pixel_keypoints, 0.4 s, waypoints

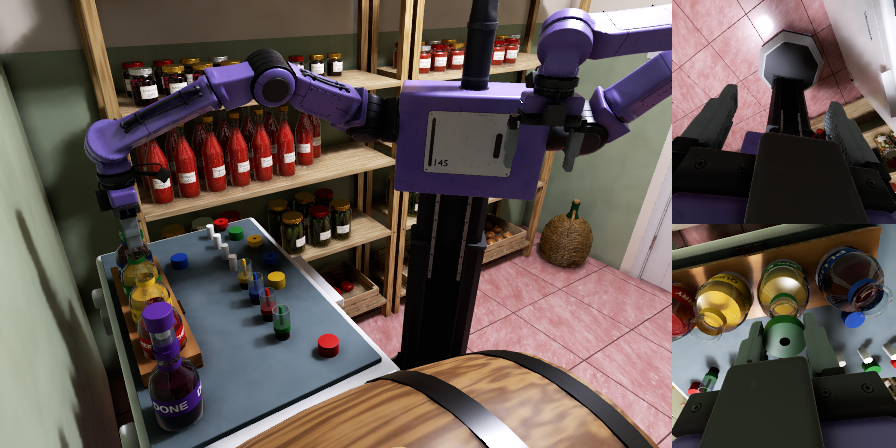R -437 28 953, 1 88 47, -52 -40 76, 41. L 373 -115 820, 0 88 47, -98 -8 16, 94. Base. Camera 1522, 0 -88 -47

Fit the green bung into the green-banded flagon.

R284445502298527510295515494 L715307499 B500500500
